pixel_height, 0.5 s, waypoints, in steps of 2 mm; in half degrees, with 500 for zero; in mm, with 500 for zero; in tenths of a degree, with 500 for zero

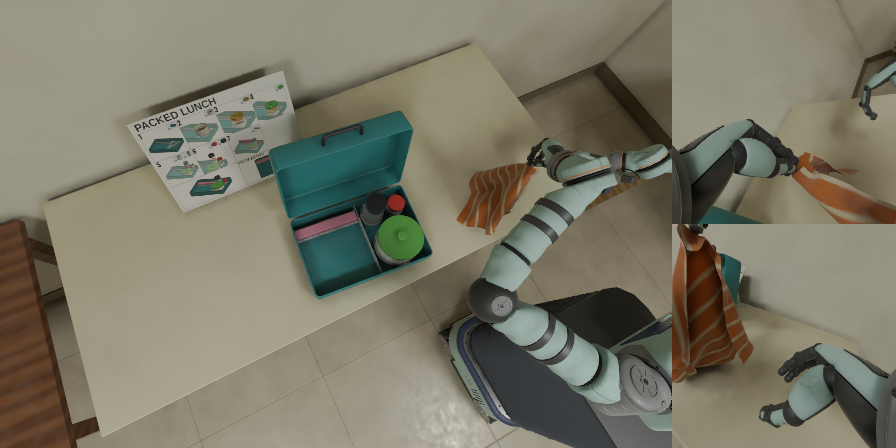R 698 902 463, -49 82 -29, -56 -4 83, 44, tips 12 11 105, 18 67 106, 4 67 105. L 514 738 411, 0 99 13, -3 13 -99, 0, tips 12 -38 105, 20 -41 105, 4 -39 105. Base. Camera 1823, 5 95 32, 100 -5 0

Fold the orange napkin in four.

R567175460490512506501t500500500i500500500m500500500 L567160560505495500500t502487495i497509496m500504498 B500500500
